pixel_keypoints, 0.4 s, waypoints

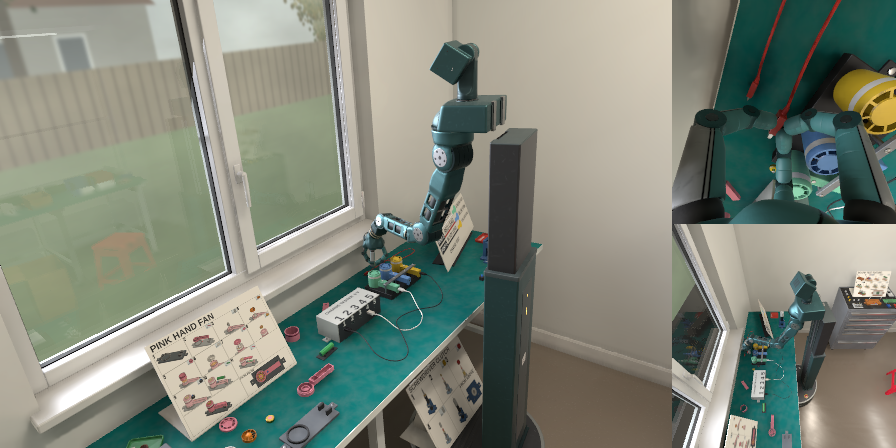R 175 186 2153, 8 92 38, 72 21 -66, 8, tips 0 -18 137, 8 5 134, -8 5 133. Base. Camera 1803, -10 -92 -37

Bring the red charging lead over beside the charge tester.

R534506489539543484542542490t500512492i493496494m507496494 B500500500
